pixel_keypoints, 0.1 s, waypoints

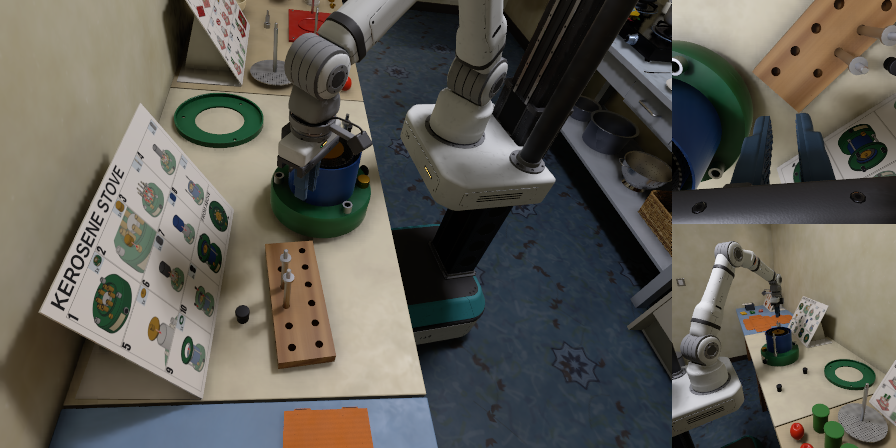R -53 -63 741, -12 67 74, -51 60 -62, 18. Base. Camera 722, 13 -67 -73

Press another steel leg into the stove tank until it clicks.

R459408449464486451445499457
